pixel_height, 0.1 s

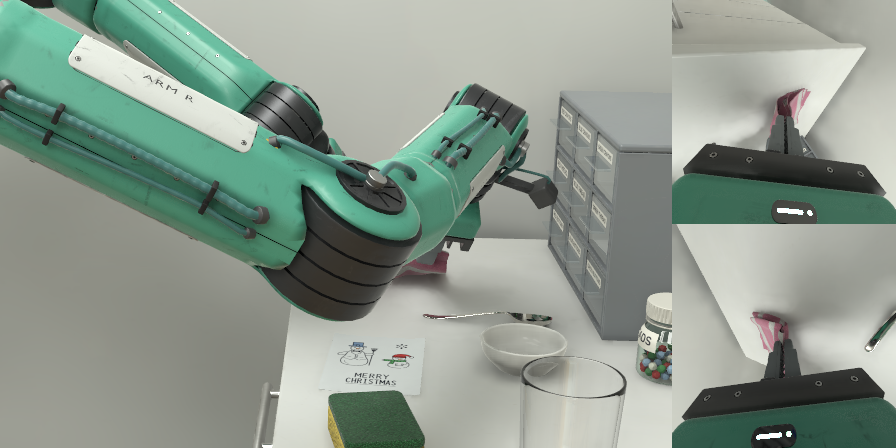R 115 393 1246, -20 81 54, 1 56 -83, 3. L 33 383 1248, 42 74 52, -2 -57 82, 2. Camera 440, 1 28 96, 100 -2 0

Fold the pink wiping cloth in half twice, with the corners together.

R426266033502499500497 L356256042502500500502
